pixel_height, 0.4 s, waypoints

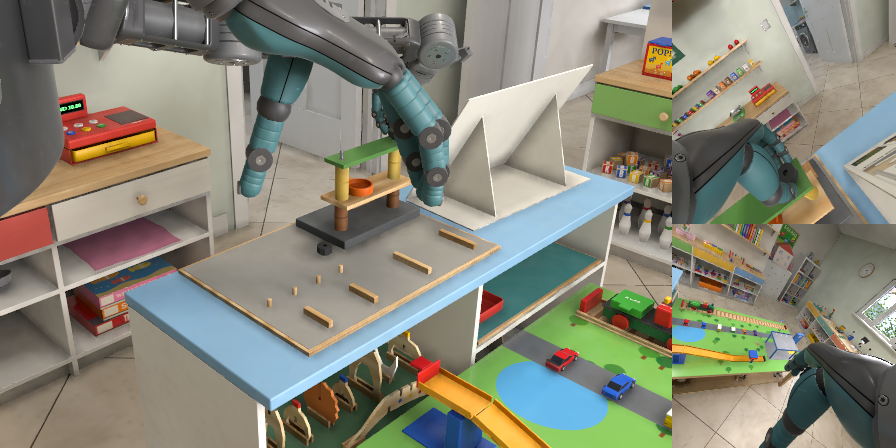R 3 197 469, 0 100 0, 100 0 7, 96, tips 15 -12 123, 21 106 124, 4 106 125, -13 107 122. L 121 487 1407, 0 100 1, 65 1 -76, 26, tips 15 -26 124, 24 -67 125, 7 -68 125, -10 -40 66. Base. Camera 682, 0 44 90, 100 -1 0

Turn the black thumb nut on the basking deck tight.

R336177485 L395128195499575501481t502479494i498510497m499509497r500500498 B500500500
